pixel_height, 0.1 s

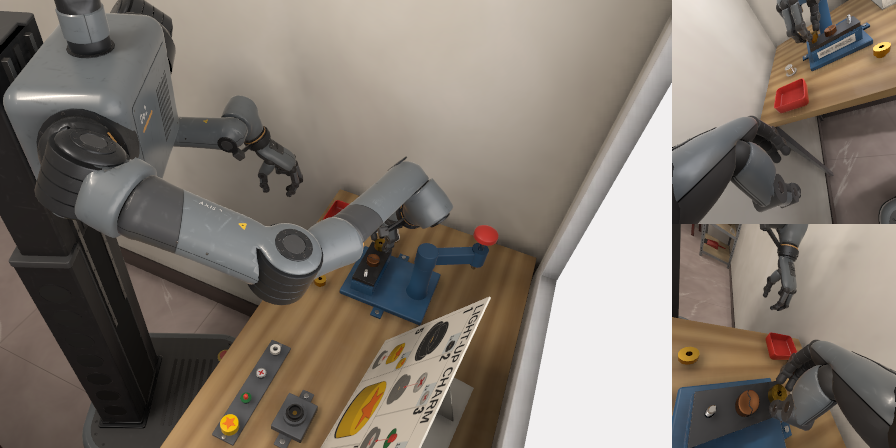R 156 847 794, 1 100 0, -41 1 91, 23, tips 17 27 123, 25 67 124, 6 67 124, -13 42 57. L -89 888 995, -10 99 -1, -99 -11 -7, 40, tips 17 -18 123, 26 -75 124, 6 -75 125, -13 -40 67. Base. Camera 932, 5 71 70, 100 -6 0

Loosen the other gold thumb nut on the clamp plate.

R380239087500545500508t499496500i500504500m500503500r500498505 L277188044500500500501t500500500i500500500r500500499 B500500500
